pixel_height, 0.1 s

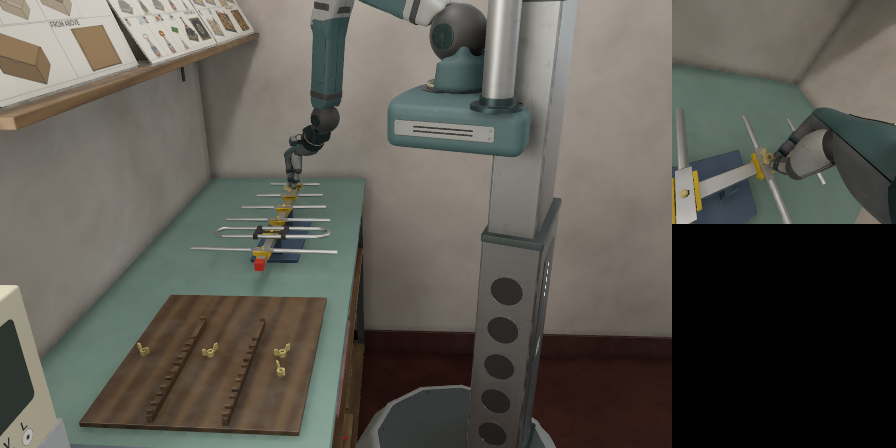R -141 508 1520, -15 99 -8, -53 -1 85, 0, tips 16 38 124, 17 51 125, 7 45 65. Base. Camera 623, -1 39 92, 100 3 0

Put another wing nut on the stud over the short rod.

R292183112500500500500t502509497i500498499m500500500 B500500500
